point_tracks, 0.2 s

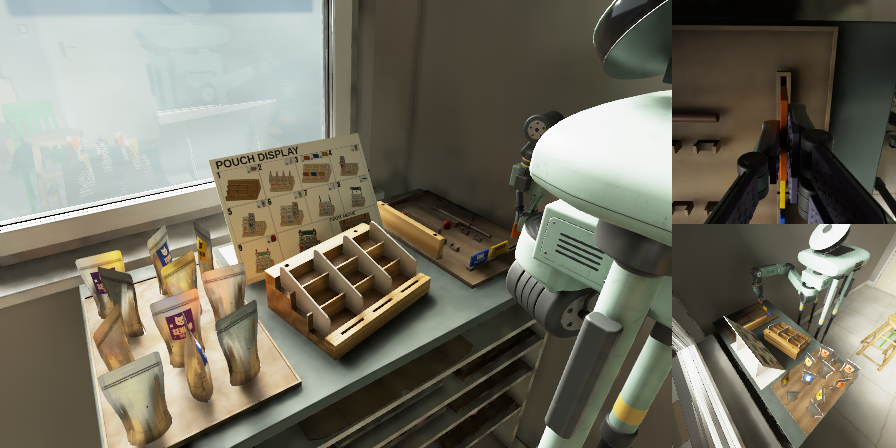R 476 -5 1052, 0 88 47, 55 40 -74, 4. Base. Camera 585, 0 -88 -48
0: (531.1, 177.6, 0.995)
1: (516.5, 219.4, 1.061)
2: (524.7, 223.1, 1.043)
base: (0.000, 0.000, 0.000)

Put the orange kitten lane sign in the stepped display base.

0: (526.7, 167.0, 0.963)
1: (512.5, 211.2, 1.027)
2: (519.7, 214.2, 1.012)
